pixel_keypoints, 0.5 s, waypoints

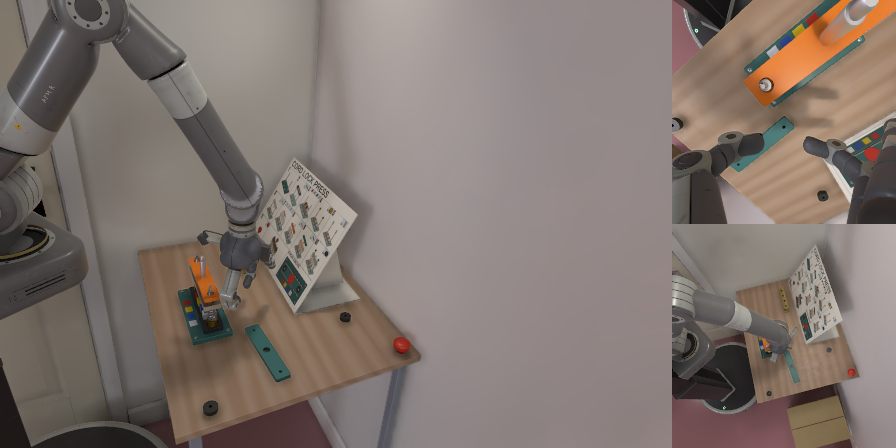R -225 167 1040, -11 87 49, 21 -46 86, 46, tips 0 -36 158, 30 124 157, 0 34 160, -30 125 157. Base. Camera 1543, 9 -88 -46

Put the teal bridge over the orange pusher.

R426596489414667496437649481t500500500i500499501m500500500r500500500 B500500500
